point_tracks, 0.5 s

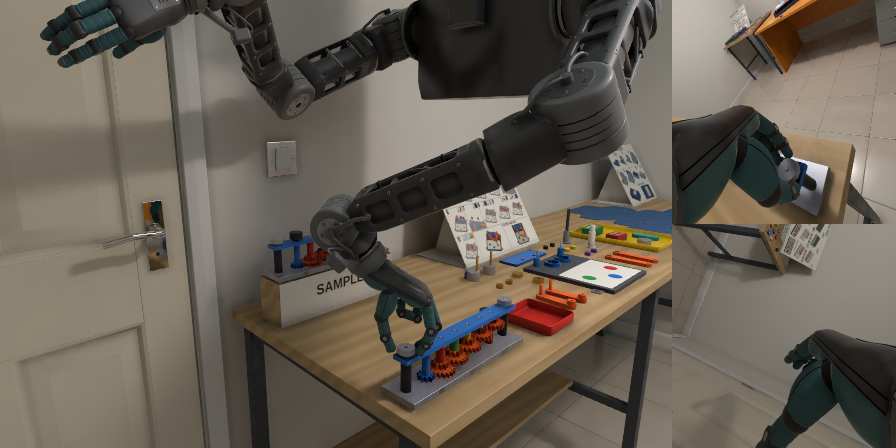R -324 -229 627, -86 40 32, -16 37 -91, 96, tips 15 -12 123, 21 106 124, 4 106 125, -13 107 122. L 110 190 738, 2 97 24, -100 0 7, 30, tips 15 -24 124, 24 -69 125, 6 -69 125, -10 -41 58. Base. Camera 451, -2 -97 -23
0: (160.2, 3.5, 0.589)
1: (118.8, 50.7, 0.680)
2: (63.7, 54.3, 0.574)
3: (0.015, -0.012, 0.123)
4: (0.021, 0.106, 0.124)
5: (0.004, 0.106, 0.125)
6: (-0.013, 0.107, 0.122)
10: (406.2, 271.8, 0.709)
11: (389.0, 343.4, 0.739)
12: (420.8, 343.9, 0.736)
13: (0.015, -0.024, 0.124)
14: (0.024, -0.069, 0.125)
15: (0.006, -0.069, 0.125)
16: (-0.010, -0.041, 0.058)
base: (0.000, 0.000, 0.000)

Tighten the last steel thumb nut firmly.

0: (160.2, 3.7, 0.589)
1: (118.9, 51.0, 0.679)
2: (63.8, 54.6, 0.574)
10: (406.8, 270.6, 0.708)
11: (388.3, 343.0, 0.737)
12: (422.3, 342.3, 0.737)
13: (0.015, -0.022, 0.124)
14: (0.024, -0.071, 0.125)
15: (0.006, -0.071, 0.125)
16: (-0.010, -0.040, 0.066)
